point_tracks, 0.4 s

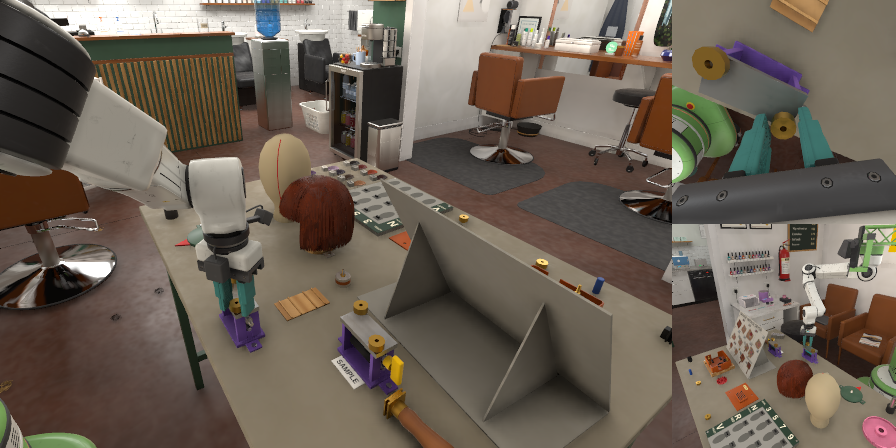R -171 138 689, -1 88 48, 94 17 -30, 32. Base. Camera 550, 1 -87 -49
0: (227.4, 243.5, 0.631)
1: (223.1, 299.1, 0.697)
2: (249.2, 306.1, 0.682)
base: (0.000, 0.000, 0.000)

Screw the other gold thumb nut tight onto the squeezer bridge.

0: (227.4, 243.5, 0.631)
1: (230.9, 301.2, 0.692)
2: (241.0, 303.9, 0.686)
